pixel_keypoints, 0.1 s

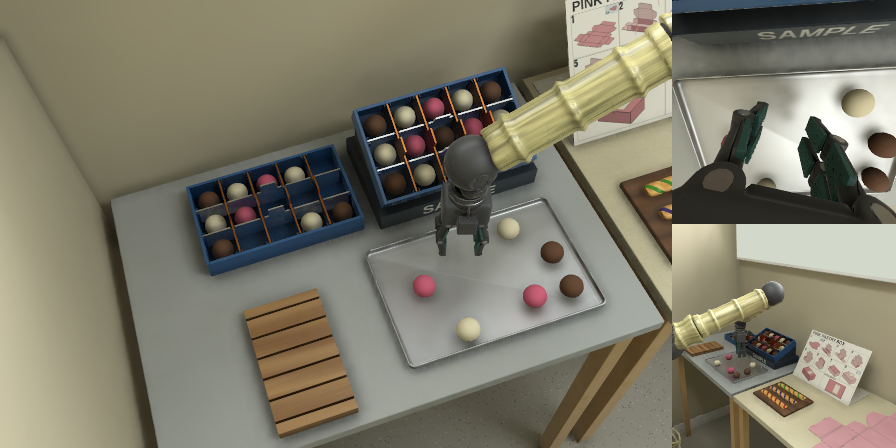R 227 28 1357, 6 54 84, 100 -1 -7, 52. Base. Camera 2100, -6 -54 -84

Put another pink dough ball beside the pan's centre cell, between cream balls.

R623475496598526499637533494 B500500500
